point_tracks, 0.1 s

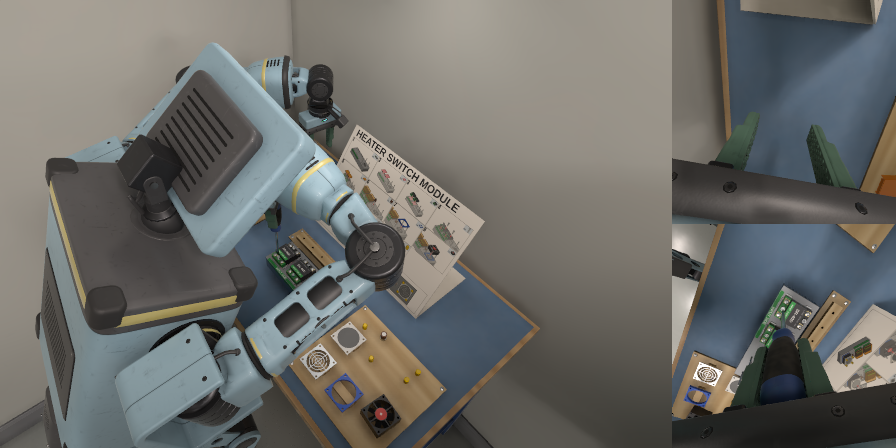R -139 -16 1000, 1 64 77, 13 -76 63, 29. L -47 -230 1300, -3 64 76, -85 38 -36, 51. Base. Camera 973, 4 -64 -76
0: (266.7, 178.0, 0.908)
1: (271.1, 224.3, 0.985)
2: (275.8, 208.0, 1.016)
10: (319.1, 110.4, 1.208)
11: (308.5, 148.5, 1.288)
12: (329.3, 140.9, 1.313)
base: (0.000, 0.000, 0.000)

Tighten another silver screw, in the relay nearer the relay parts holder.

0: (267.5, 178.5, 0.908)
1: (275.0, 218.8, 0.997)
2: (272.4, 212.5, 1.008)
10: (319.1, 110.5, 1.209)
11: (308.5, 148.6, 1.288)
12: (329.3, 141.0, 1.313)
